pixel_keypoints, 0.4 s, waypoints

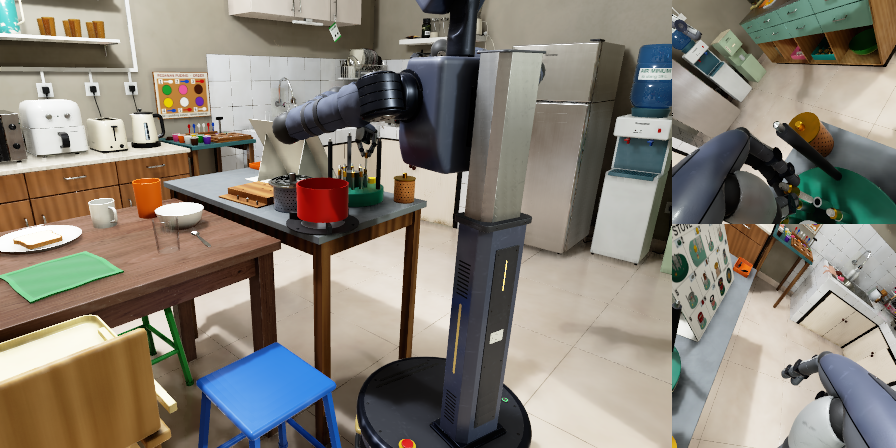R 297 -437 1663, -1 95 32, -48 -28 83, 95, tips 15 -8 124, 24 102 126, 7 101 125, -10 40 66, -22 39 60. L 109 -255 1596, 1 95 31, -95 11 -30, 1, tips 14 -36 124, 25 -54 125, 6 -50 125, -10 -43 56, -22 -42 51. Base. Camera 1248, 0 -95 -32

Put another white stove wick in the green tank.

R580275500587326503570324497t500500500i500500500m500500500r500500499l500500500 L527349505527400504530400502t502486495i497509496m500505497r500501500l500500500 B500500500
